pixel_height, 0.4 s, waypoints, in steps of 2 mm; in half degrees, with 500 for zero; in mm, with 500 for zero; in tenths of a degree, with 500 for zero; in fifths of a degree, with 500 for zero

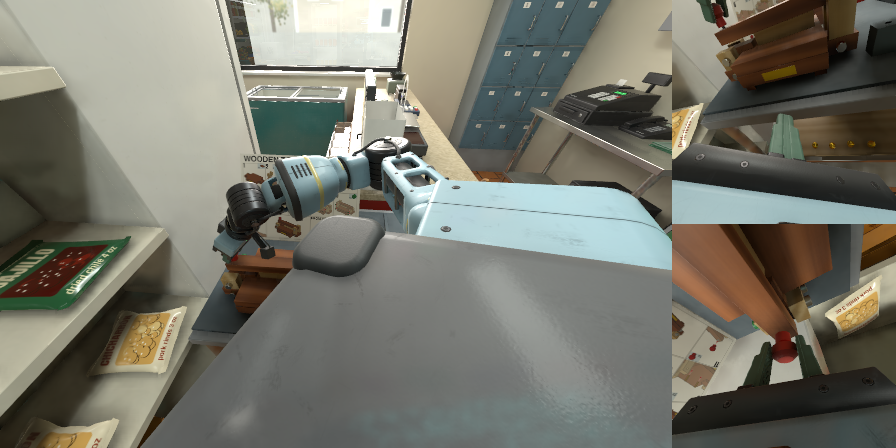R -271 446 392, -47 87 17, -34 0 -94, 32. L -160 571 162, -13 37 92, 86 50 -8, 0. Base. Head -62 41. Camera 1421, 0 66 75, 100 0 0

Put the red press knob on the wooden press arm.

R232252487500500500512 L263367425 B500500500
